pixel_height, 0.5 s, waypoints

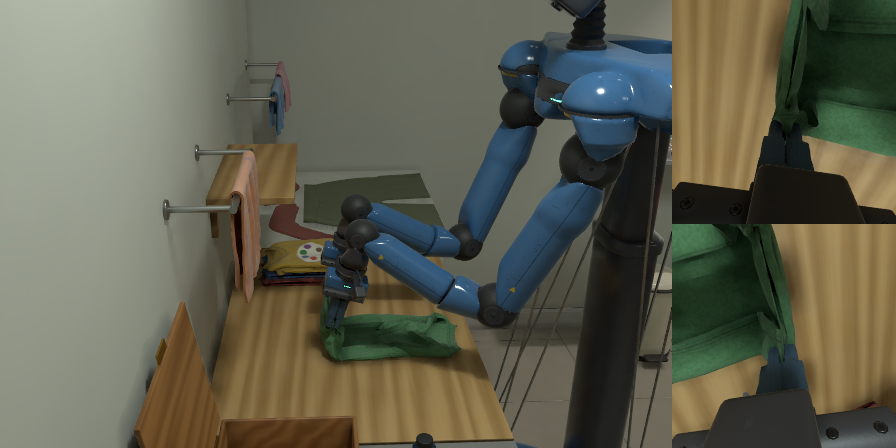R -19 805 1515, -28 96 -7, -96 -28 -1, 3. L -13 805 1376, -29 96 4, 96 29 5, 6. Base. Camera 901, 0 38 92, 100 1 0

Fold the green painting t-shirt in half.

R353271148500501518498 L357299148500499518501 B500500500
